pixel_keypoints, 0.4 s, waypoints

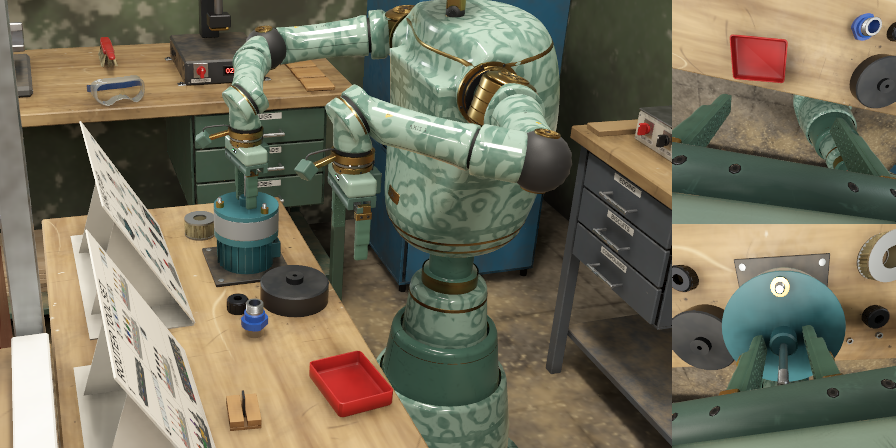R -182 -53 1943, -4 90 44, -46 -41 79, 41. L 22 19 1570, -3 90 44, -29 -43 85, 110. Base. Camera 979, 4 -89 -45

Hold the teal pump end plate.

R410376499412462508408456491 L515415500 B500500500
